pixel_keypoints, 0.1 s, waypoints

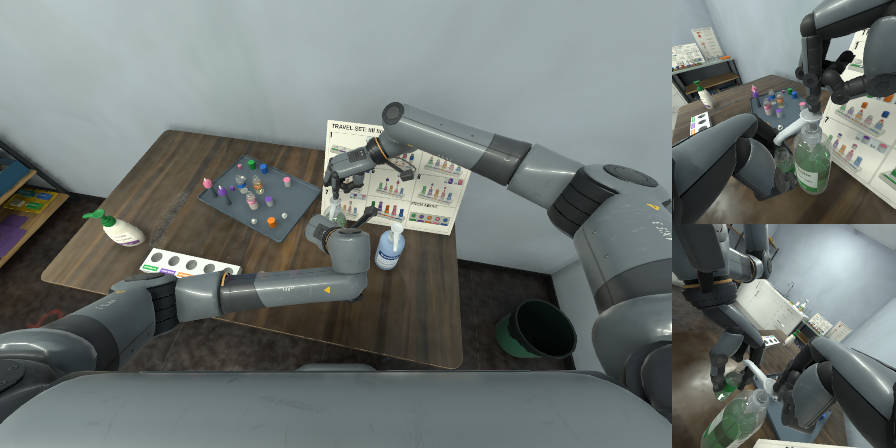R 0 -80 684, -31 56 77, -93 -3 -35, 0, tips 24 44 81, 23 47 124, 6 44 75, -13 40 67. L -14 17 709, 22 15 96, 86 43 -26, 21, tips 16 -27 124, 25 -63 125, 6 -66 124, -14 -43 56. Base. Head 0 57. Camera 726, 0 -55 -84

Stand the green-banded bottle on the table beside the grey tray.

R515410525503459522496459522t500500500i500500500m500500500r500500500 L482498501498511504489505498t504479494i499512496m500509497r500501500 B500500500 E496497
